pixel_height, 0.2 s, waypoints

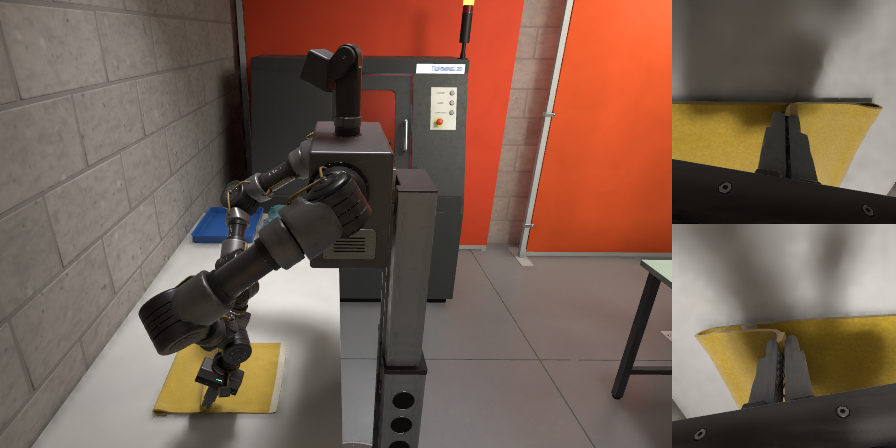R -361 904 1187, -42 91 0, 91 42 -1, 4. L -332 903 920, -42 91 0, -91 -42 1, 1. Base. Camera 934, 0 39 92, 100 -1 0

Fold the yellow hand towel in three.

R221340026500500500497 L209404025500500500499 B500500500
